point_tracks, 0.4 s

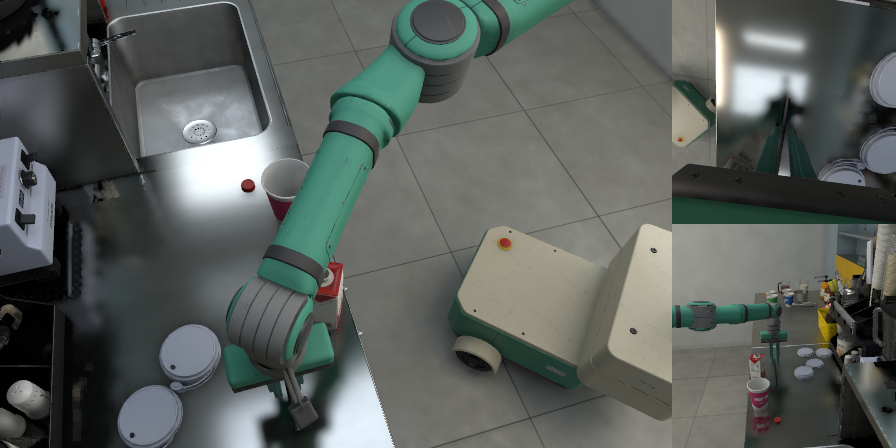R -73 239 768, -2 52 86, -96 22 -15, 16. Camera 788, 0 -57 -82
0: (279.9, 361.2, 0.665)
1: (297.5, 381.2, 0.771)
2: (273.5, 387.8, 0.765)

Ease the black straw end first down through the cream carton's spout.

0: (281.0, 363.4, 0.672)
1: (298.4, 383.0, 0.778)
2: (274.6, 389.4, 0.772)
